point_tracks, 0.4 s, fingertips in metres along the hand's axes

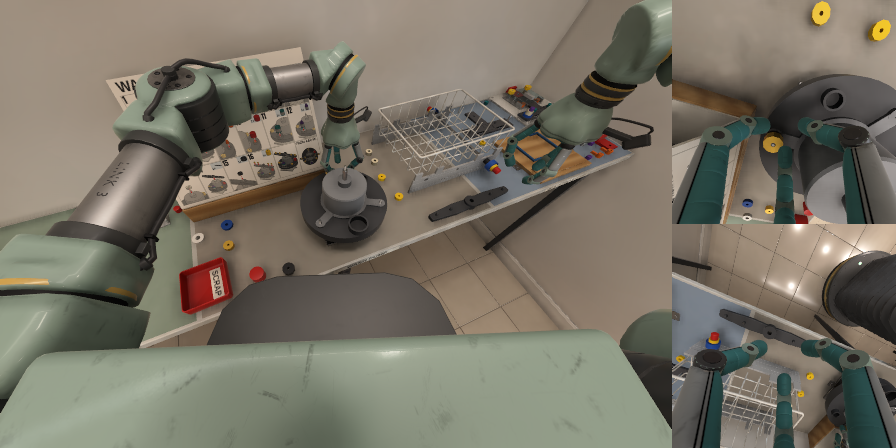R 412 -122 484, 0 52 85, -96 23 -14, 45, tips 0 -30 147, 26 15 146, -26 15 146. L 10 -164 630, 0 53 85, 94 28 -18, 36, tips 0 27 146, 23 -13 146, -22 -11 146. Base. Camera 557, 0 -53 -85
0: (576.8, 114.7, 0.382)
1: (538.3, 163.9, 0.488)
2: (513.1, 169.7, 0.479)
3 thumb: (0.000, -0.030, 0.147)
4 index: (0.026, 0.015, 0.146)
5 middle: (-0.026, 0.015, 0.146)
10: (339.4, 126.5, 0.529)
11: (348.2, 167.1, 0.625)
12: (329.4, 162.5, 0.635)
13 thumb: (0.000, 0.027, 0.146)
14 index: (0.023, -0.013, 0.146)
15 middle: (-0.022, -0.011, 0.146)
base: (0.000, 0.000, 0.000)

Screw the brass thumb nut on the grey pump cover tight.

0: (576.2, 114.9, 0.382)
1: (538.0, 163.9, 0.489)
2: (512.7, 169.7, 0.480)
10: (327.1, 127.0, 0.535)
11: (339.5, 166.1, 0.632)
12: (318.9, 167.3, 0.631)
13 thumb: (0.000, 0.026, 0.147)
15 middle: (-0.025, -0.013, 0.147)
base: (0.000, 0.000, 0.001)
